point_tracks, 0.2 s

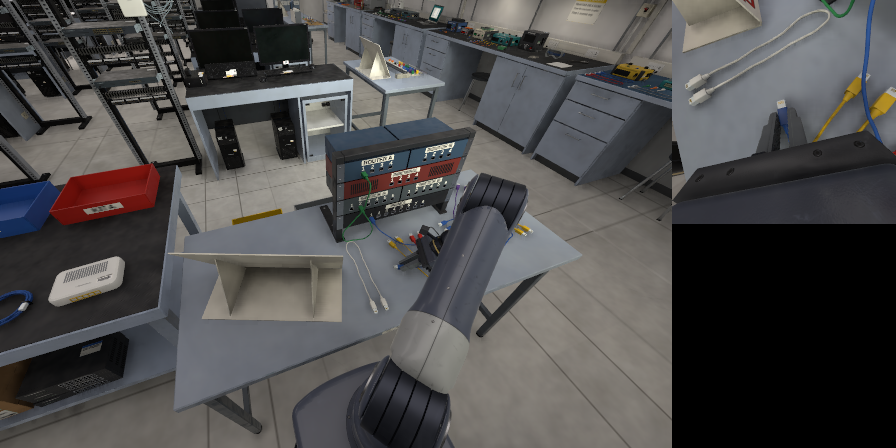R 234 142 896, -70 49 52, 1 -72 70, 13. Base. Head -20 45. Camera 753, 0 -71 -71
0: (433.8, 248.7, 0.834)
1: (403.5, 268.1, 0.885)
2: (401.8, 260.1, 0.908)
base: (0.000, 0.000, 0.000)
head: (-0.351, 0.785)

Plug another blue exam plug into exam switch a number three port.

0: (434.6, 247.1, 0.828)
1: (403.7, 265.1, 0.883)
2: (402.7, 260.3, 0.897)
